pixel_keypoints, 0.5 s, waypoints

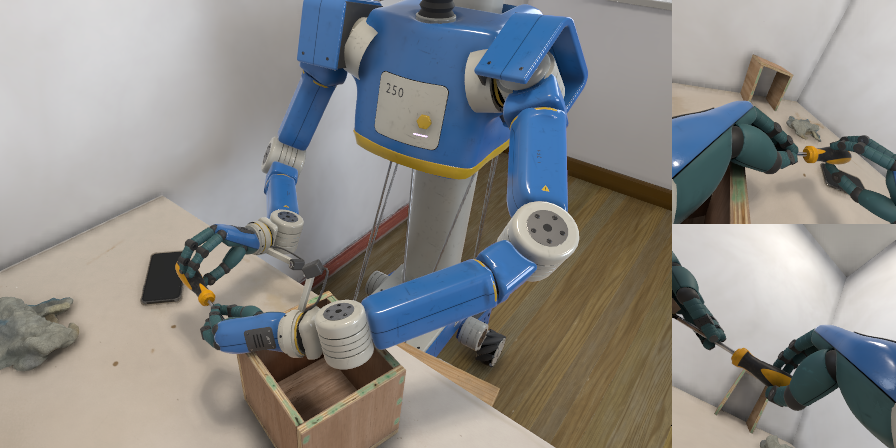R -242 88 870, -60 69 -40, -29 -65 -70, 24, tips 15 25 124, 24 64 125, 7 65 125. L -180 139 796, -53 -14 84, 83 -32 46, 0, tips 16 -41 124, 23 -49 125, 6 -53 125. Base. Camera 1443, 0 -81 -59

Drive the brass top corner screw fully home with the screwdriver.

R399491474364582489353571500t502525492i498486496m499486495 L415677509395628509377640503t499507501i502489502m500494500 B500500500
